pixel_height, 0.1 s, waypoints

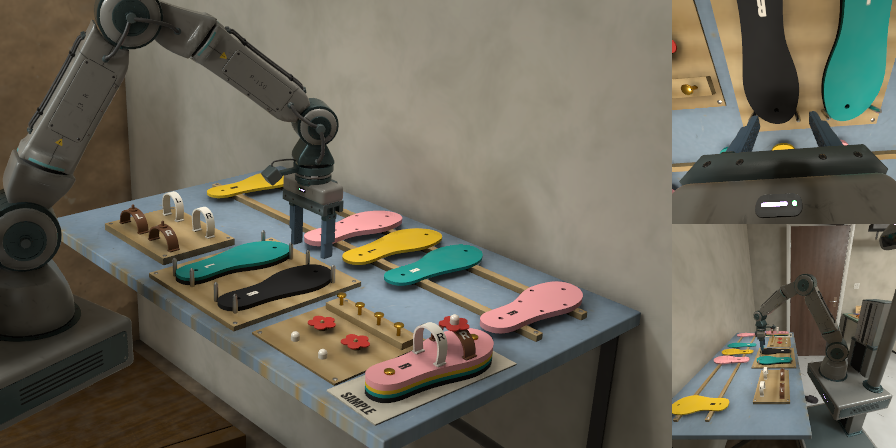R -27 652 1556, -1 100 0, -66 0 75, 71. Base. Camera 719, 1 37 93, 100 -3 0

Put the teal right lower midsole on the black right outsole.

R331244065500496499500 B501500501
